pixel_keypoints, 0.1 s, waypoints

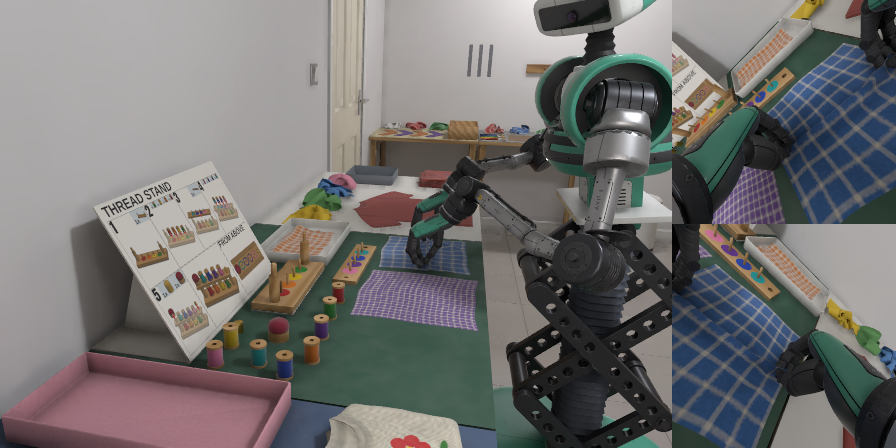R 261 36 1513, -4 96 26, -100 -6 6, 0, tips 16 43 122, 21 56 124, 4 58 124, -13 53 122, -28 55 109. L 222 91 1319, 1 94 33, 93 11 -34, 0, tips 15 -47 121, 21 -55 125, 4 -56 124, -12 -54 122, -28 -56 110. Base. Camera 496, 1 -95 -30

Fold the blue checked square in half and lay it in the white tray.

R593458501595520501585519501t501508497i500495498m500498499r500500500l500501500 L590484500592553500584551500t500505504i500503501m500502502r500505500l501506500 B500499500
